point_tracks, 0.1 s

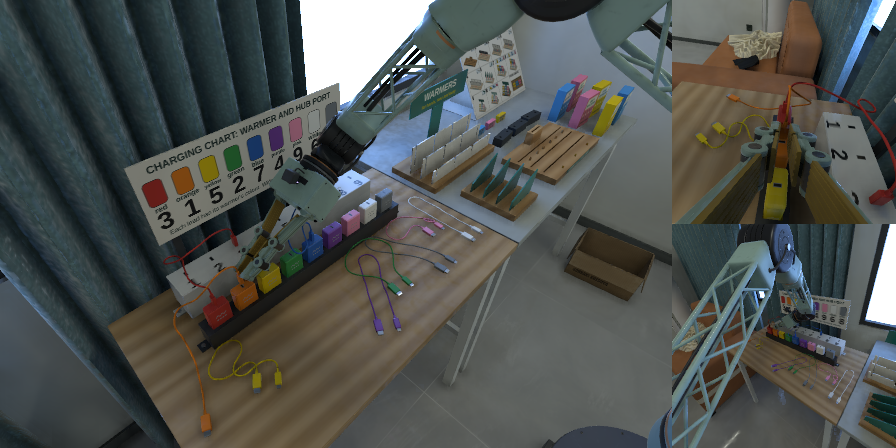R -183 90 812, -59 81 -5, -69 -47 55, 11. Camera 744, -2 -75 -66
0: (281.6, 219.8, 0.818)
1: (252.0, 270.1, 0.803)
2: (243.4, 262.2, 0.821)

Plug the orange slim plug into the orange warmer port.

0: (281.9, 221.7, 0.822)
1: (250.9, 270.4, 0.810)
2: (245.3, 265.2, 0.821)
